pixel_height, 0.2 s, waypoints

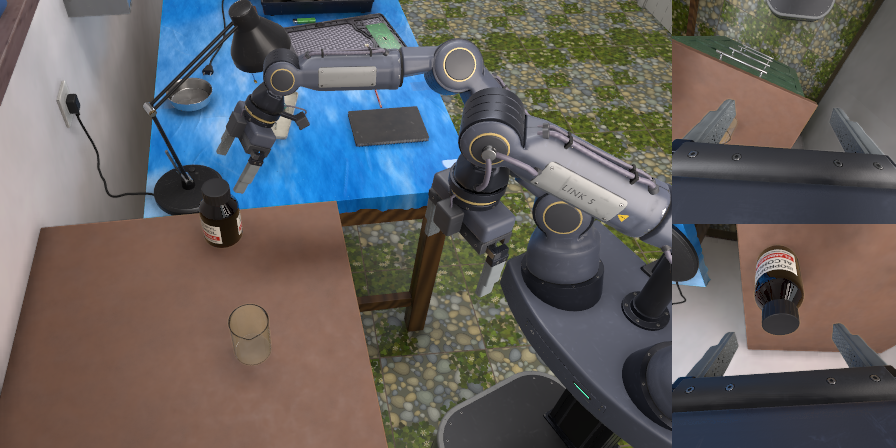R -189 808 882, -47 85 -21, 39 -1 -92, 110. L 182 639 525, 0 100 0, 47 0 -88, 110. Camera 999, 2 74 67, 100 -2 0

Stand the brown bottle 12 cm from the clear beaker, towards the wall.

R217173179499501505500 L457255360
